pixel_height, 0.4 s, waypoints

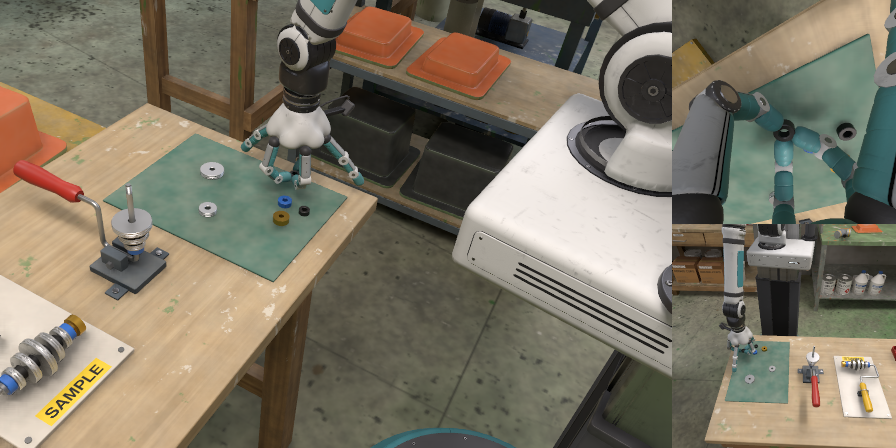R 8 689 914, 0 100 0, -32 0 -95, 15, tips 0 -15 132, 107 -35 134, 9 13 132, -9 12 131, -108 -35 133. Base. Camera 709, 8 65 76, 99 -12 0

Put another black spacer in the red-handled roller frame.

R272155092500506500485t500504497i491503506m498496498r503497498l509503507 B500500500
